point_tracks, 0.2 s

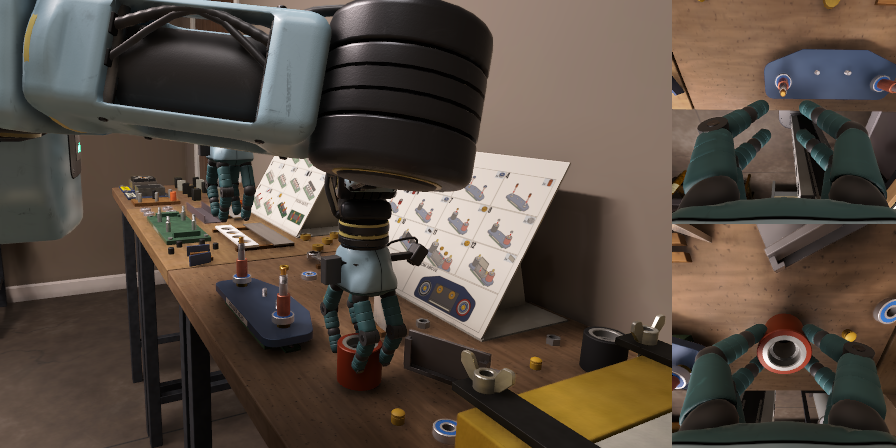R 30 154 645, -2 98 22, 47 20 -86, 34, tips 20 -24 129, 19 26 131, -19 27 131, -19 -26 130. L -177 -24 875, -2 98 21, 47 20 -86, 31, tips 19 23 131, 19 -24 131, -19 -23 131, -19 22 131. Base. Camera 334, 3 -98 -21
0: (362.0, 253.9, 0.620)
1: (348.4, 339.0, 0.669)
2: (370.9, 356.6, 0.622)
3: (0.020, -0.024, 0.129)
4: (0.019, 0.026, 0.131)
5: (-0.019, 0.027, 0.131)
6: (-0.019, -0.026, 0.130)
10: (227.8, 136.4, 0.850)
11: (234.0, 211.6, 0.853)
12: (225.1, 206.3, 0.897)
13: (0.019, 0.023, 0.131)
14: (0.019, -0.024, 0.131)
15: (-0.019, -0.023, 0.131)
16: (-0.019, 0.022, 0.131)
base: (0.000, 0.000, 0.000)

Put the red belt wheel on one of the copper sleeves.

0: (361.3, 235.4, 0.616)
1: (350.5, 324.4, 0.659)
2: (367.0, 336.5, 0.625)
3: (0.019, 0.008, 0.113)
4: (0.019, -0.022, 0.098)
5: (-0.019, -0.023, 0.098)
6: (-0.019, 0.022, 0.099)
10: (227.8, 136.4, 0.850)
11: (234.0, 211.6, 0.853)
12: (225.0, 206.3, 0.897)
